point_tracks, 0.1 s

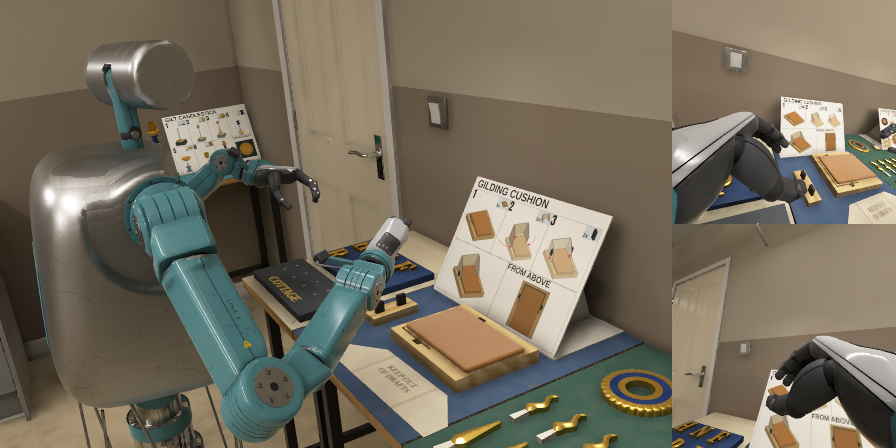R 102 29 1296, 6 7 100, 61 -79 2, 24, tips 15 27 125, 21 66 126, 4 66 125. L -85 -56 1570, 49 73 -48, -86 33 -38, 55, tips 15 -14 124, 21 -82 125, 4 -85 125. Base. Camera 1519, -11 -94 -32
0: (387.9, 234.2, 1.176)
1: (379.8, 246.5, 1.295)
2: (393.5, 228.8, 1.296)
3: (0.015, 0.027, 0.125)
4: (0.021, 0.066, 0.126)
5: (0.004, 0.066, 0.125)
10: (276.8, 164.9, 1.628)
11: (285.6, 204.4, 1.556)
12: (313.2, 194.4, 1.584)
13: (0.015, -0.014, 0.124)
14: (0.021, -0.082, 0.125)
15: (0.004, -0.085, 0.125)
base: (0.000, 0.000, 0.000)

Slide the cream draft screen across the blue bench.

0: (365.6, 260.1, 1.176)
1: (363.6, 269.9, 1.295)
2: (372.7, 252.1, 1.296)
3: (0.015, 0.029, 0.124)
4: (0.021, 0.062, 0.125)
5: (0.004, 0.064, 0.126)
10: (294.7, 174.3, 1.582)
11: (298.0, 222.3, 1.531)
12: (329.8, 210.5, 1.547)
13: (0.015, -0.009, 0.124)
14: (0.021, -0.085, 0.126)
